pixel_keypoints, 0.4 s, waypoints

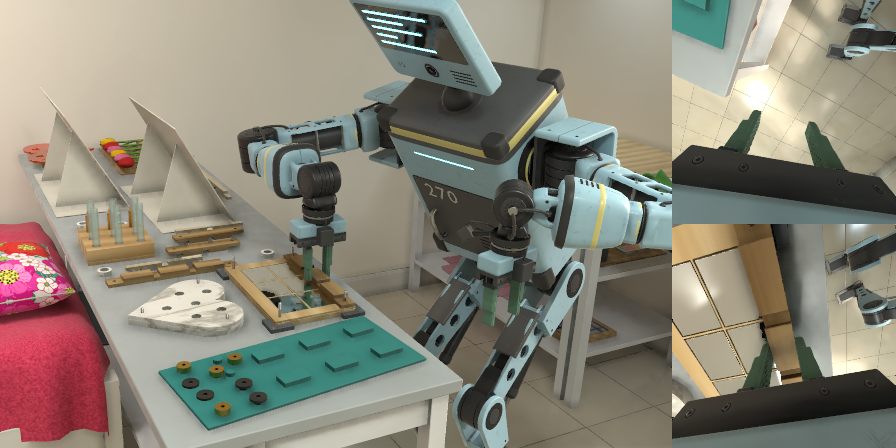R -40 104 1748, -3 94 34, 89 -13 43, 31. L 297 160 1470, -3 94 34, 75 -20 63, 62. Base. Camera 727, 3 -94 -34

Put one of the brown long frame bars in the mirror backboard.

R481493501467575498494567502 L670538500676623499650639501 B500500500
